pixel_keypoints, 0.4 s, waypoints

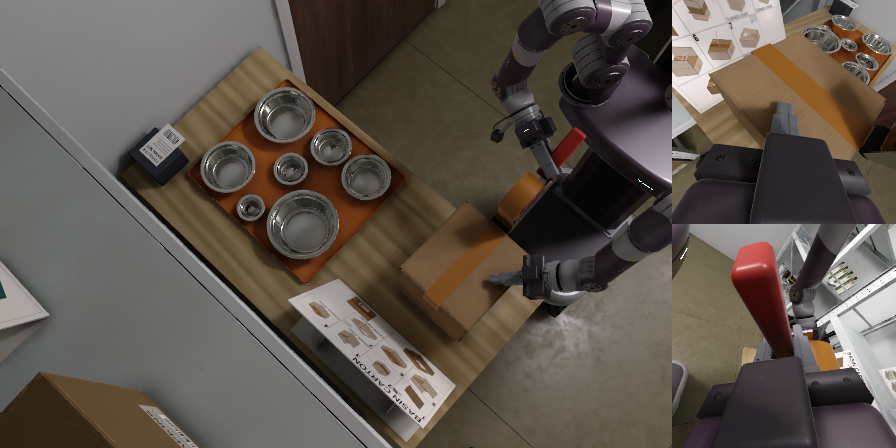R 492 -120 1520, 44 90 -5, -53 21 -82, 26. L 380 131 1592, -82 9 57, 9 -95 29, 0. Base. Camera 2649, -7 -30 -95

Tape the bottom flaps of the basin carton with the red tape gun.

R690353511715422504713424518 L707577504658576505658588505 B500500500
